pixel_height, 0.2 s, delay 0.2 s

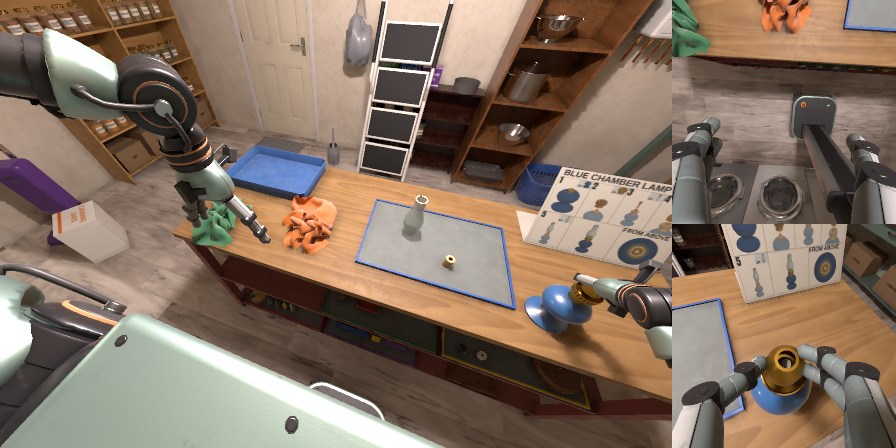R 664 531 248, 52 70 49, 76 -11 -64, 33, tips 0 -25 145, 12 22 147, -12 26 147. L -206 333 279, 0 100 0, 94 0 -33, 126, tips 0 75 145, 12 -74 147, -12 -74 147. Base. Camera 738, 0 76 65, 100 0 0

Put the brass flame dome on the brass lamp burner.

R594289190500500500485t500509497i500493498m500492498 L229226405 B500500500
